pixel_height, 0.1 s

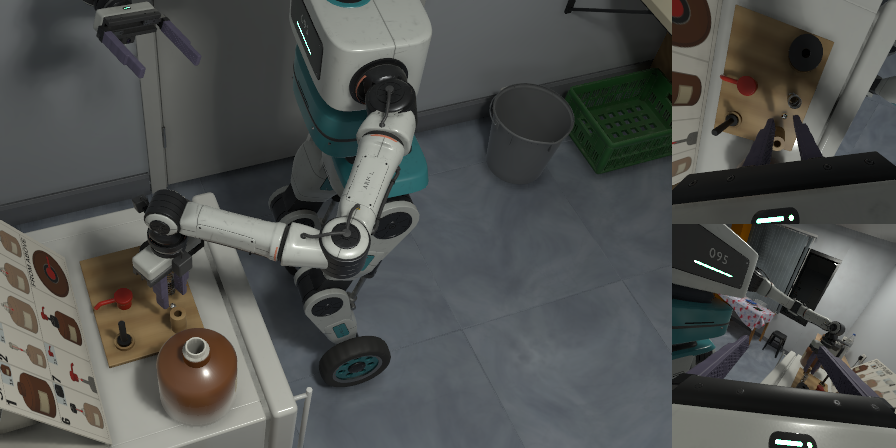R -213 1249 1327, 66 7 -75, -70 -30 -65, 128. L -170 1458 919, -1 100 1, 66 0 75, 34. Base. Camera 1522, 8 79 60, 100 -10 0

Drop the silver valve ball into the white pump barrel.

L171294059499504498500 B500500500
